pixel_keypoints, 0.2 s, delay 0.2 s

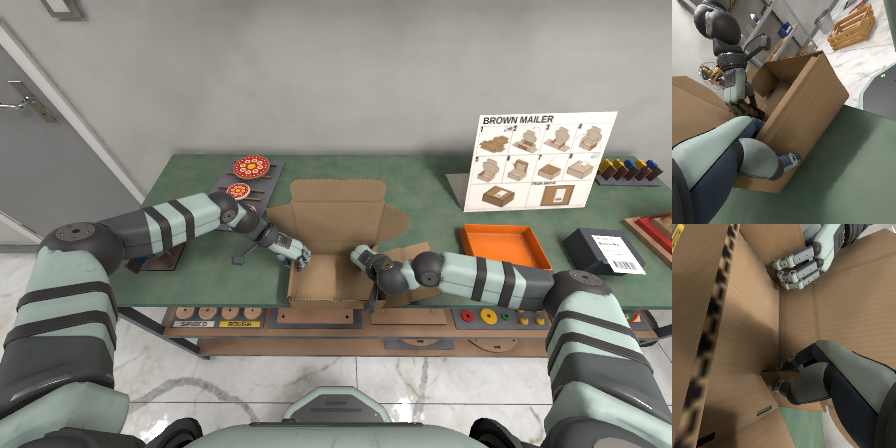R 79 112 731, 21 29 93, -71 -61 35, 0, tips 9 36 103, 17 44 105, 4 46 105, -11 48 102. L -115 117 726, 6 63 77, -99 -8 15, 3, tips 17 -35 103, 20 -51 104, 4 -51 102, -11 -59 102. Base. Head 0 52. Camera 1471, 0 -61 -79

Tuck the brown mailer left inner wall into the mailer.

R521552519531567515525560515t509531481i499481490m500490495r501496499 L458525499458560499464562503t501471483i497518493m500502499r500504499 B500500500 E500499
